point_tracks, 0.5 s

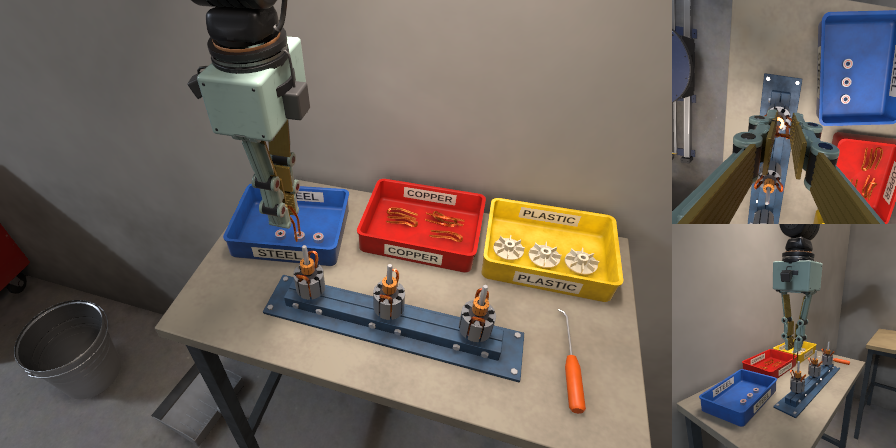R -81 -25 717, 7 71 70, 33 -68 66, 18. Base. Camera 701, -6 -72 -69
0: (267.6, 140.5, 0.633)
1: (276.2, 214.9, 0.705)
2: (286.2, 198.6, 0.729)
base: (0.000, 0.000, 0.000)

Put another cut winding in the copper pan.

0: (324.4, 117.6, 0.683)
1: (331.4, 186.6, 0.759)
2: (335.5, 178.9, 0.772)
